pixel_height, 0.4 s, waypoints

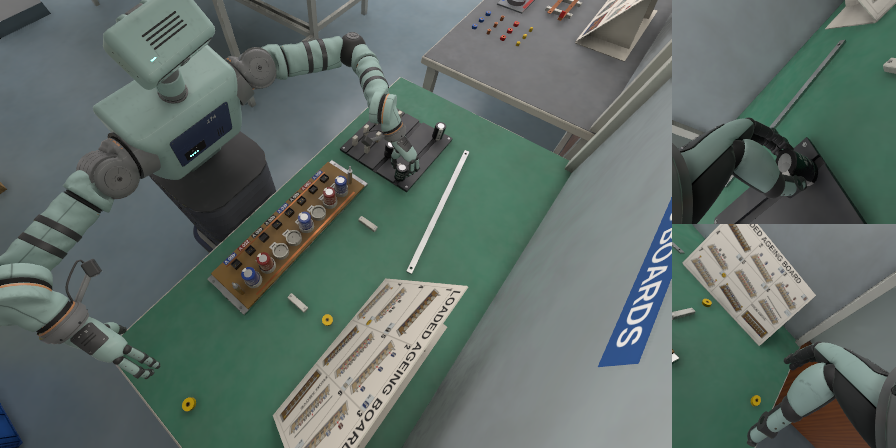R -381 602 66, 0 100 0, 77 0 -64, 81, tips 13 -10 103, 18 89 104, 3 90 105. L 176 780 589, 0 100 0, -82 0 57, 31, tips 13 -15 105, 20 -58 106, 5 -58 106. Base. Camera 832, -3 89 46, 100 3 0

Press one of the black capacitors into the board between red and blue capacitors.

R136347231t500500500i500500500m500500500 L401168056500500500482t503466488i498516495m499514493
